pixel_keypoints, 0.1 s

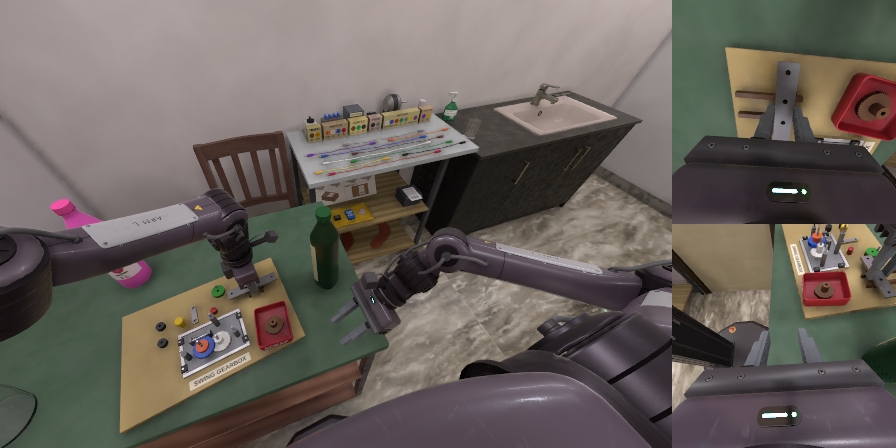R 13 230 566, -71 66 27, -39 -68 62, 40. L -229 162 704, 0 68 73, 47 65 -60, 25. Base. Camera 664, 0 -68 -73

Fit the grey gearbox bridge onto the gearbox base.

R546608499 L396549451412597460407581454 B500500500
